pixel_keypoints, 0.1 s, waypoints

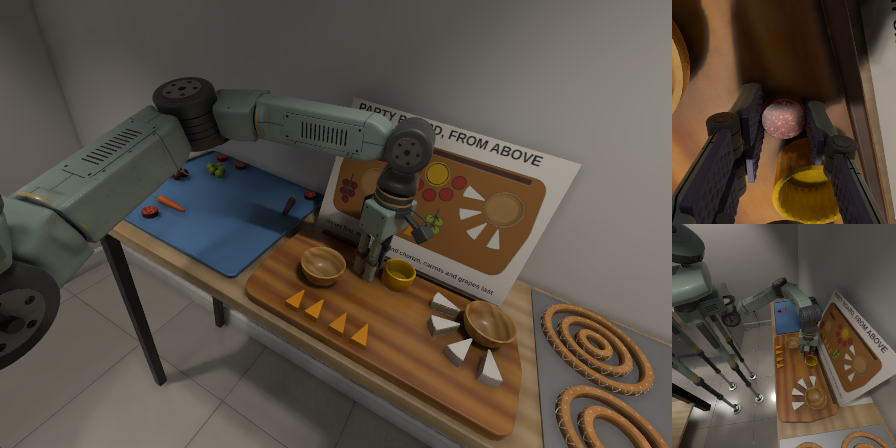R 70 79 586, -16 80 58, 72 -31 62, 30. Base. Camera 435, 16 -80 -58

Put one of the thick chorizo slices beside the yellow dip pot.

R551483500525567496544550503 B499501500
